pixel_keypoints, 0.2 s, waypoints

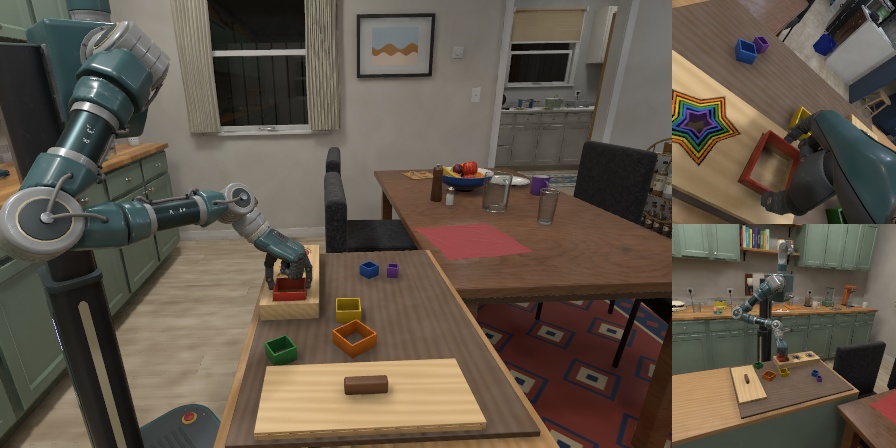R -104 134 869, 2 94 33, 100 -3 3, 44, tips 15 7 125, 15 87 126, 6 45 62, -10 43 56, -22 42 51. Base. Camera 492, -2 -94 -34

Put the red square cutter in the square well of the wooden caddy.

R450516502442591503464589502t501512500i501488500m500500500r500500500l500500500 B500500500
